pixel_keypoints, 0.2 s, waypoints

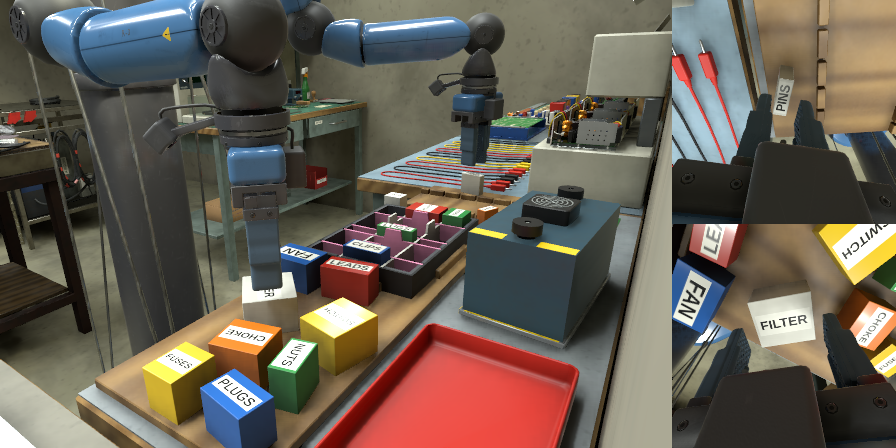R -74 37 487, 3 94 35, 18 34 -93, 70. L 270 -130 920, 3 94 34, -77 24 -59, 24. Base. Camera 281, -3 -94 -34

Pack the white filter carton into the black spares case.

R421380502428528501431581501 L640306500629403500642398500 B500500500
